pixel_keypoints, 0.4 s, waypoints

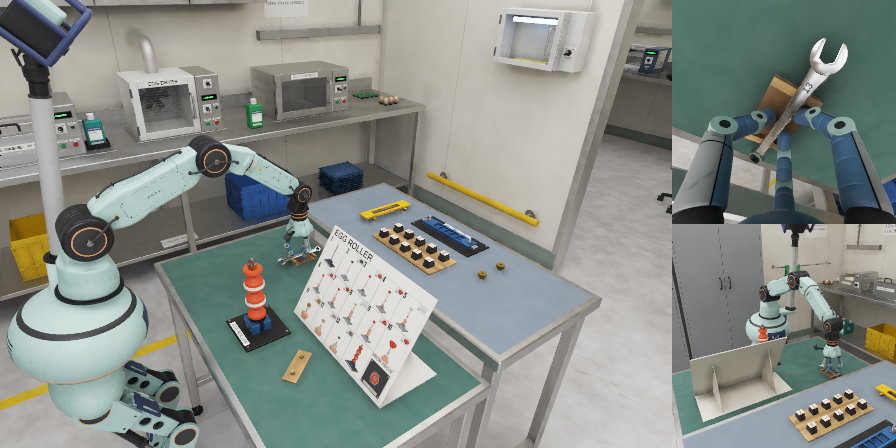R -129 108 1630, 0 87 49, -58 -40 71, 23, tips 0 -20 147, 17 10 147, -17 10 147. Base. Camera 902, 1 -88 -48

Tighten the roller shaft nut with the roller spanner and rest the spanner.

R463500500468547498460537502t500497500i503501500m497501500
